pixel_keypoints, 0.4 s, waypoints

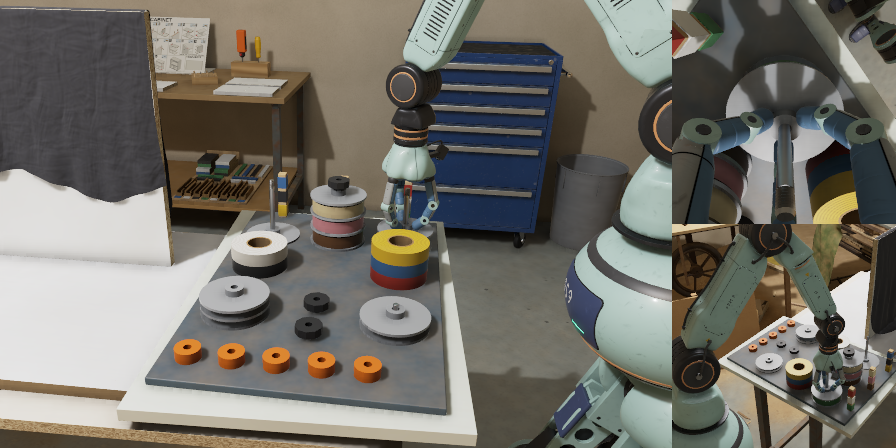R 128 -6 1103, -1 92 40, 20 40 -90, 23, tips 0 -18 146, 18 10 147, -17 9 147. Base. Camera 554, 2 -91 -41

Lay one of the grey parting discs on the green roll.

R572401500563484506572503495t500492500i505503500m494504500 B500500500
